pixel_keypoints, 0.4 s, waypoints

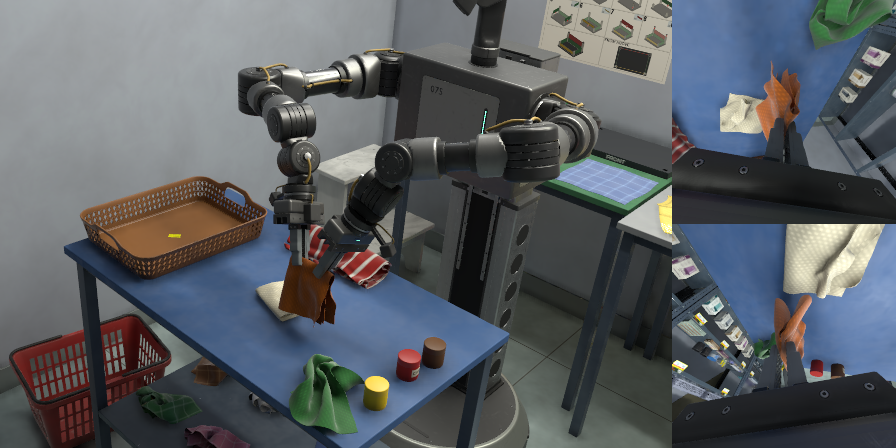R -74 74 1563, 2 100 -5, 61 3 79, 9. L -29 95 1528, -53 75 39, -62 -3 -78, 4. Base. Camera 947, 7 -88 -47

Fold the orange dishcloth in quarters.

R432473494425559489433561486 L486511495447577489452578486 B500500500
